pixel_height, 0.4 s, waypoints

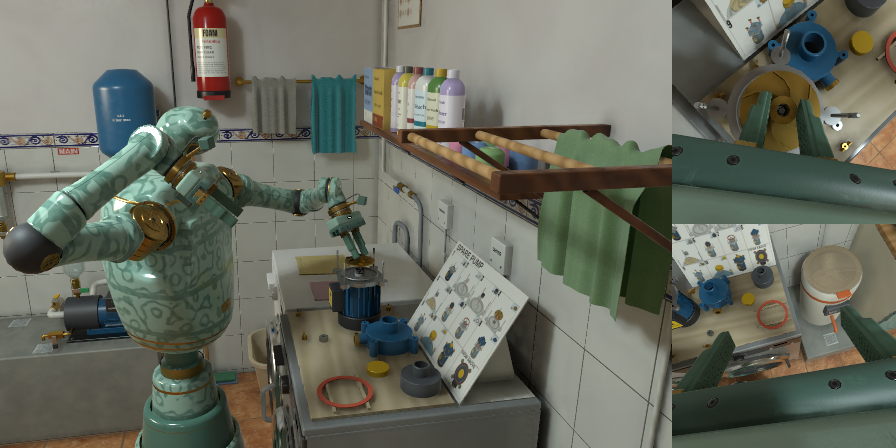R -212 320 1148, 74 67 -1, 7 -10 -99, 110. L 68 565 1603, 42 82 -38, -67 0 -74, 28. Base. Camera 797, 0 28 96, 100 0 0

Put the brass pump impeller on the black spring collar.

R232214477 L359255224500500500490 B500500500
